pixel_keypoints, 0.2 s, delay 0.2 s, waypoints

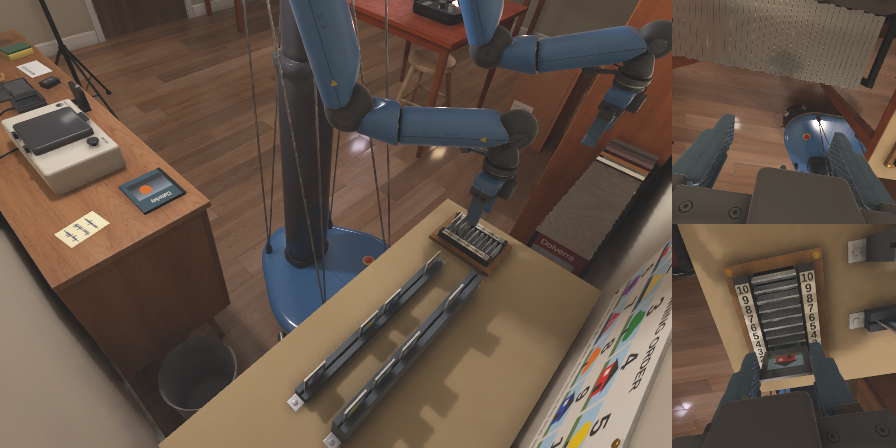R 328 -26 920, -5 68 73, -69 50 -51, 49. L 642 -224 984, -5 68 73, -69 50 -52, 94. Base. Camera 739, 5 -68 -73

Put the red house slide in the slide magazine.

R653439528644487523630507528 L787295500 B500500500
